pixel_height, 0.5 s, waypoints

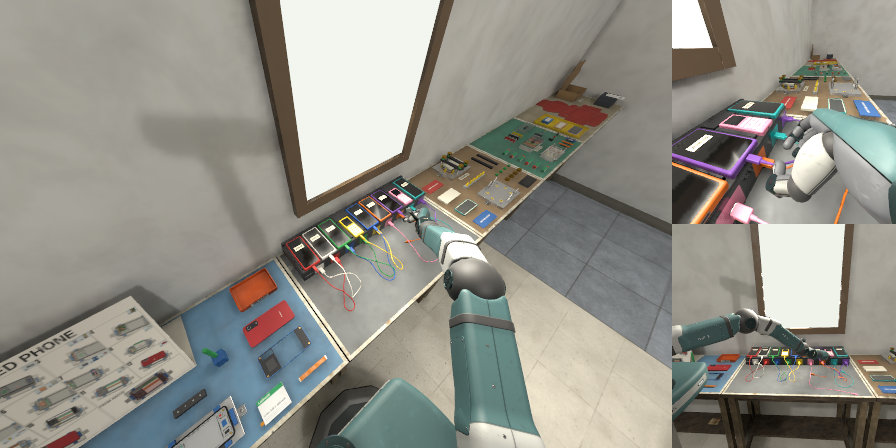R 325 745 673, -40 71 58, 80 -2 59, 12, tips 17 28 106, 18 66 108, 6 43 75. Base. Head 52 50. Camera 825, 0 77 64, 100 0 0

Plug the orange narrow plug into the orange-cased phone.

R415223088461463462498t500502500i500498500m500500500 B500500500
